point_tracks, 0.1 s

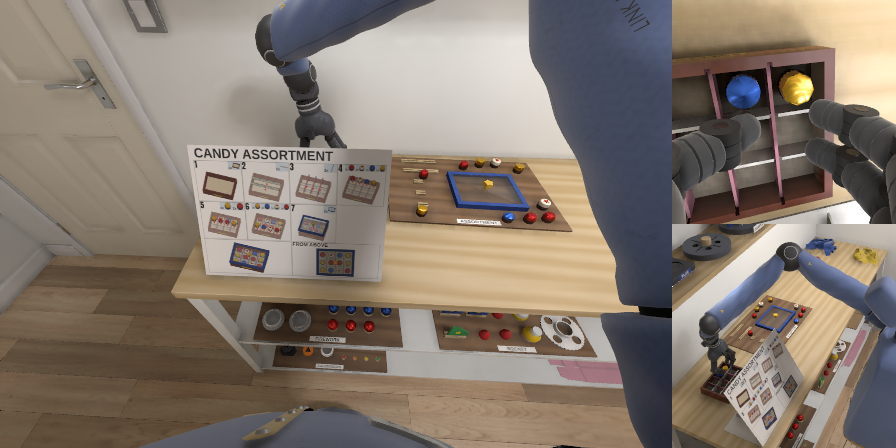R -28 -174 800, 22 68 70, 96 -2 -28, 33, tips 0 -28 177, 15 27 178, -15 27 179. Base. Camera 554, 0 -67 -75
0: (315.2, 130.3, 0.716)
1: (317.7, 167.2, 0.808)
2: (334.1, 165.8, 0.793)
3: (0.000, -0.028, 0.177)
4: (0.015, 0.027, 0.178)
5: (-0.015, 0.027, 0.179)
base: (0.000, 0.000, 0.000)

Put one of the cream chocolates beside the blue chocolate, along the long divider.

0: (316.8, 128.0, 0.712)
1: (319.1, 165.4, 0.803)
2: (335.7, 164.0, 0.788)
3: (0.000, -0.029, 0.177)
5: (-0.015, 0.027, 0.178)
